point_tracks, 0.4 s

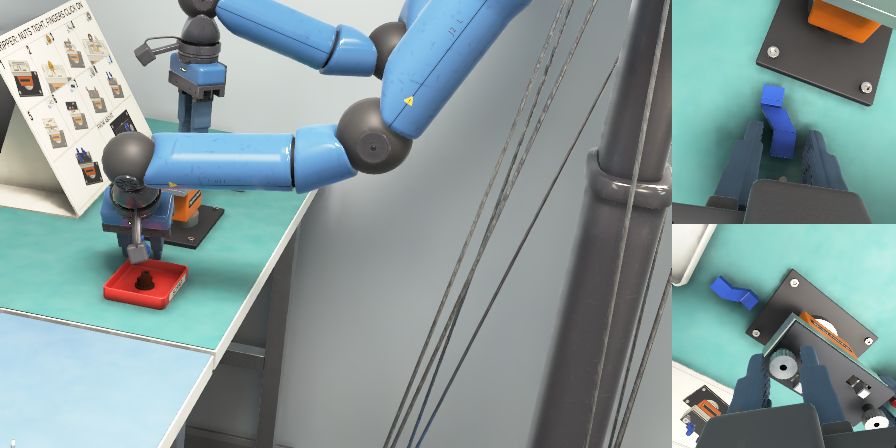R -231 -147 1644, -12 91 39, 60 38 -70, 27. L -288 34 1516, -9 52 85, 99 10 4, 34. Base. Camera 1541, 12 -91 -39
0: (196.8, 59.8, 1.597)
1: (184.9, 127.6, 1.661)
2: (199.6, 136.8, 1.628)
10: (136.0, 202.2, 1.414)
11: (160.2, 247.5, 1.517)
12: (123.6, 243.8, 1.514)
base: (0.000, 0.000, 0.000)

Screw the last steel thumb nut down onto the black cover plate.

0: (196.8, 59.4, 1.597)
1: (177.5, 130.3, 1.642)
2: (206.8, 133.2, 1.646)
10: (136.1, 202.2, 1.414)
11: (160.3, 247.4, 1.517)
12: (123.7, 243.7, 1.514)
base: (0.000, 0.000, -0.001)
